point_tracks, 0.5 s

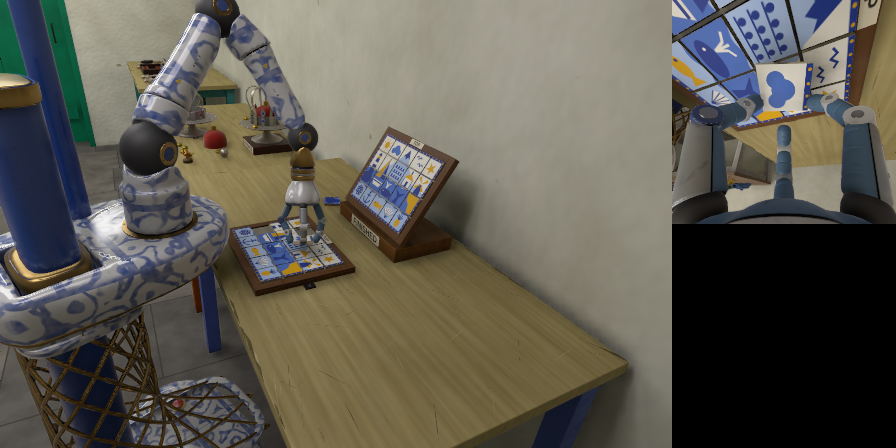R -84 38 1104, -1 98 18, 92 8 -39, 46, tips 0 -35 147, 31 20 147, -19 11 143. Base. Camera 626, 4 -88 -47
0: (301.9, 190.8, 1.082)
1: (290.4, 236.8, 1.117)
2: (313.5, 239.4, 1.091)
3: (0.000, -0.035, 0.147)
4: (0.031, 0.020, 0.147)
5: (-0.019, 0.011, 0.143)
base: (0.000, 0.000, 0.000)

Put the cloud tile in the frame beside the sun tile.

0: (303.8, 178.5, 1.174)
1: (299.2, 223.0, 1.197)
2: (317.4, 221.7, 1.190)
3: (0.000, -0.025, 0.144)
4: (0.023, 0.006, 0.143)
5: (-0.018, 0.011, 0.143)
